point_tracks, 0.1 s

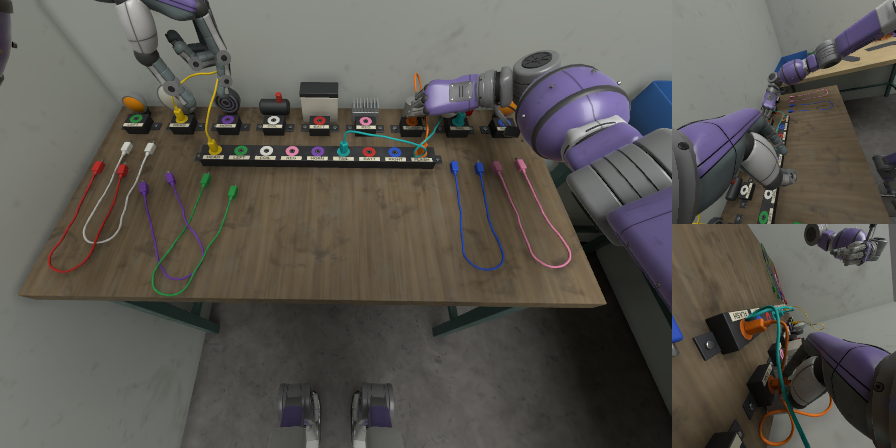R 183 -248 632, -33 -12 94, -94 9 -32, 0, tips 10 41 121, 15 62 126, 7 45 62, -10 43 56. L -158 -159 332, 11 66 75, -91 37 -19, 14, tips 15 -26 124, 15 -67 126, 6 -44 75, -10 -40 66. Base. Head 0 62. Camera 483, 0 -47 -88
0: (453.9, 97.8, 0.519)
1: (419.2, 114.0, 0.635)
2: (411.7, 113.7, 0.628)
3: (0.010, 0.041, 0.121)
4: (0.015, 0.062, 0.126)
5: (0.007, 0.045, 0.062)
6: (-0.010, 0.043, 0.056)
10: (139.7, -48.9, 0.243)
11: (188.8, 94.3, 0.329)
12: (217.3, 86.5, 0.335)
13: (0.015, -0.026, 0.124)
14: (0.015, -0.067, 0.126)
15: (0.006, -0.044, 0.075)
16: (-0.010, -0.040, 0.066)
base: (0.000, 0.000, 0.000)
head: (0.001, 1.080)

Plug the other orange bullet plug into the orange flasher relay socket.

0: (452.4, 101.9, 0.528)
1: (419.1, 117.6, 0.645)
2: (411.7, 117.4, 0.639)
3: (0.019, 0.066, 0.109)
4: (0.022, 0.026, 0.108)
10: (142.4, -48.9, 0.244)
11: (189.7, 93.8, 0.330)
12: (218.6, 86.0, 0.337)
15: (0.006, -0.044, 0.074)
